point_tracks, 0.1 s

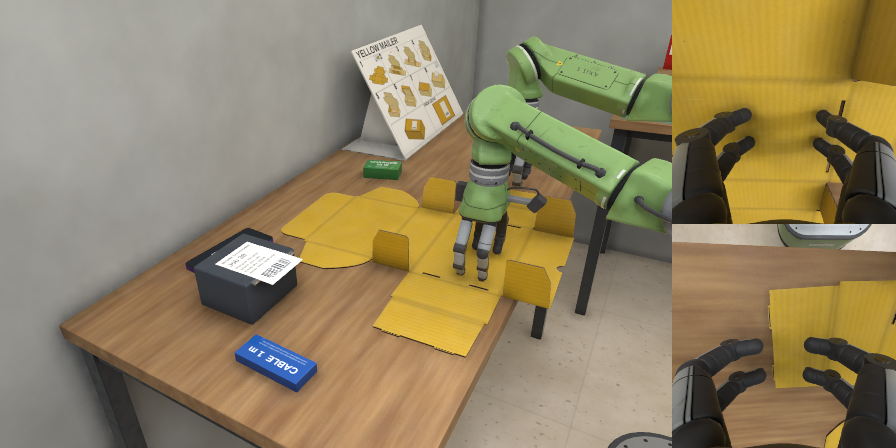R 383 -90 1124, 1 91 42, -50 37 -78, 40, tips 18 -28 131, 18 28 131, -18 28 131, -18 -28 131. L 247 58 892, 5 87 49, -50 44 -74, 71, tips 18 43 146, 18 -44 145, -18 -43 145, -18 44 145. Base. Camera 512, -5 -87 -48
0: (518.9, 126.9, 1.073)
1: (514.3, 177.3, 1.147)
2: (507.9, 185.6, 1.100)
3: (0.018, -0.028, 0.131)
4: (0.018, 0.028, 0.131)
5: (-0.018, 0.028, 0.131)
6: (-0.018, -0.028, 0.131)
10: (485.4, 194.4, 0.833)
11: (470.5, 270.4, 0.858)
12: (486.2, 244.4, 0.925)
13: (0.018, 0.043, 0.146)
14: (0.018, -0.044, 0.145)
15: (-0.018, -0.043, 0.145)
16: (-0.018, 0.044, 0.145)
base: (0.000, 0.000, 0.000)

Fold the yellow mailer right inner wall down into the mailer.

0: (516.6, 137.4, 1.084)
1: (512.2, 186.7, 1.157)
2: (505.7, 195.4, 1.110)
3: (0.018, -0.027, 0.131)
6: (-0.018, -0.027, 0.130)
10: (484.9, 203.5, 0.838)
11: (471.2, 278.5, 0.863)
12: (486.3, 253.1, 0.928)
14: (0.018, -0.040, 0.147)
16: (-0.018, 0.039, 0.146)
